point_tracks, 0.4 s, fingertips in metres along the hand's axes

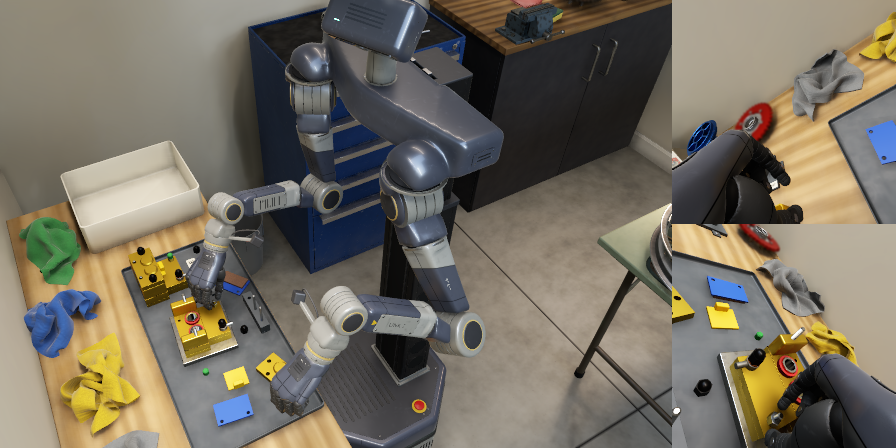R -304 189 1510, -3 74 67, -42 60 -68, 12, tips 15 28 125, 15 65 126, 7 44 74, -10 41 66, -21 39 59. L -84 342 1181, 0 71 70, 78 -44 45, 12, tips 15 -28 124, 15 -66 126, 6 -43 74, -10 -40 66, -22 -39 60. Base. Camera 1272, 0 -71 -71
0: (207.2, 265.6, 1.430)
1: (215.9, 294.9, 1.521)
2: (208.8, 303.6, 1.499)
3 thumb: (0.015, 0.028, 0.125)
4 index: (0.015, 0.065, 0.126)
5 middle: (0.007, 0.044, 0.074)
6 ring: (-0.010, 0.041, 0.066)
7 little: (-0.021, 0.039, 0.059)
10: (288.3, 365.7, 1.096)
11: (298.1, 394.9, 1.188)
12: (284.9, 404.2, 1.174)
13 thumb: (0.015, -0.028, 0.124)
14 index: (0.015, -0.066, 0.126)
15 middle: (0.006, -0.043, 0.074)
16 ring: (-0.010, -0.040, 0.066)
17 little: (-0.022, -0.039, 0.060)
base: (0.000, 0.000, 0.000)

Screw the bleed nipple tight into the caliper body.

0: (204.2, 266.1, 1.429)
1: (210.8, 295.7, 1.520)
2: (213.5, 304.5, 1.498)
4 index: (0.016, 0.064, 0.126)
5 middle: (0.007, 0.043, 0.074)
7 little: (-0.021, 0.040, 0.059)
10: (288.1, 365.6, 1.097)
11: (298.0, 394.9, 1.188)
12: (284.8, 404.1, 1.174)
13 thumb: (0.015, -0.027, 0.124)
14 index: (0.015, -0.065, 0.126)
16 ring: (-0.010, -0.040, 0.067)
17 little: (-0.021, -0.040, 0.060)
